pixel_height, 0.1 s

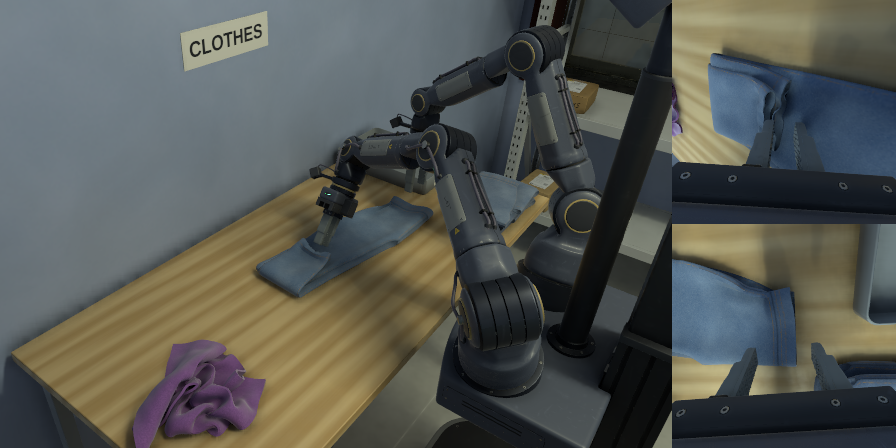R 234 751 1356, -5 100 -7, 59 8 80, 59. L -6 804 1159, -36 81 -47, 48 59 65, 22. Base. Camera 842, 2 55 84, 100 -3 0

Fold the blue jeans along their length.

R414182091500500500500 L324236040504500496500 B500500500
